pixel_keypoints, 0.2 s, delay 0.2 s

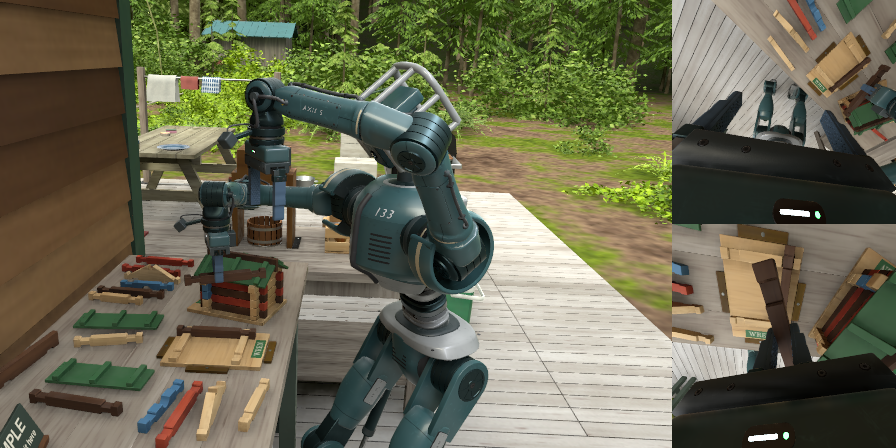R -293 129 1434, -2 96 28, -33 -27 91, 18. L -135 -35 1112, -4 96 29, -47 -27 84, 110. Base. Camera 722, 4 -96 -29

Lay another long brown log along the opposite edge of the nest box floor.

R367570461368643466369637456 L430379500 B500500500
